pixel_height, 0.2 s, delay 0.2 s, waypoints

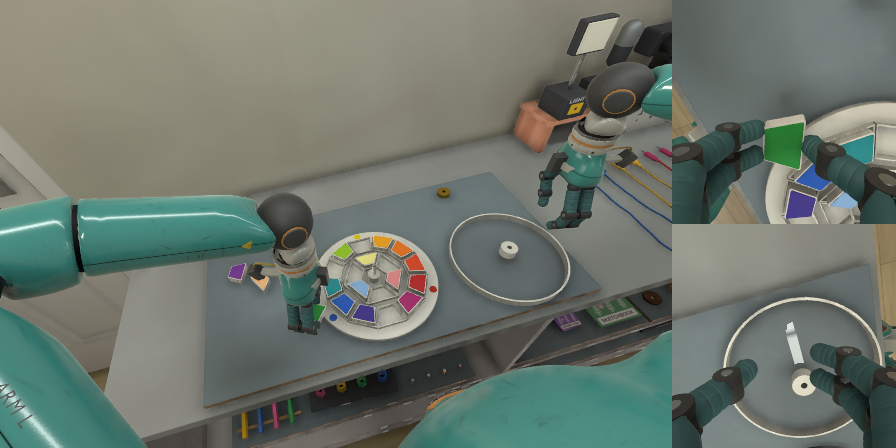R 371 472 435, 0 100 0, 3 0 -100, 42, tips 0 -30 146, 12 29 147, -12 29 147. L -91 521 274, 0 100 0, 18 0 98, 28, tips 0 22 145, 12 -22 146, -12 -23 146. Base. Camera 591, -7 73 68, 100 9 0

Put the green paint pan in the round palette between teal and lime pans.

R550210119500501500500t500500500i500500500m500500500 L318291076500452500486t500492497i500508498m500507498 B499500500
